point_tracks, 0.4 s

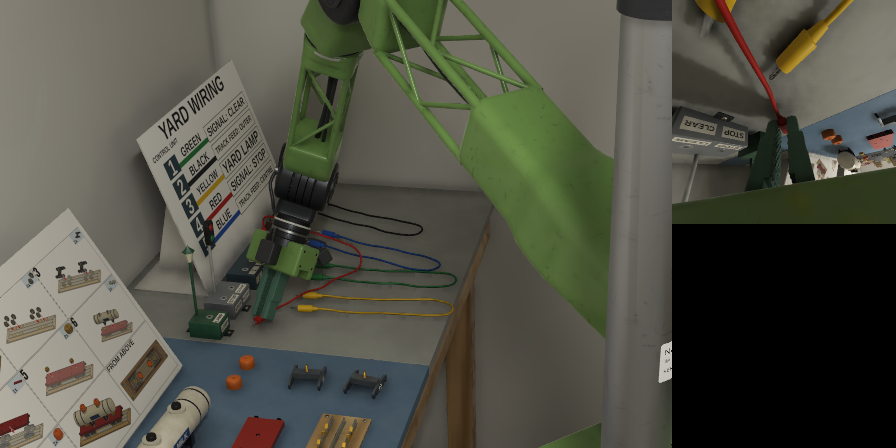R -123 157 1831, -31 95 1, 74 25 -63, 10. Base. Camera 945, -7 -90 -44
0: (282.8, 249.2, 1.830)
1: (253.6, 316.2, 1.841)
2: (266.4, 321.8, 1.822)
base: (0.000, 0.000, 0.000)

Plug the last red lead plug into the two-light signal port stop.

0: (285.2, 231.8, 1.818)
1: (251.4, 296.7, 1.830)
2: (255.0, 299.9, 1.812)
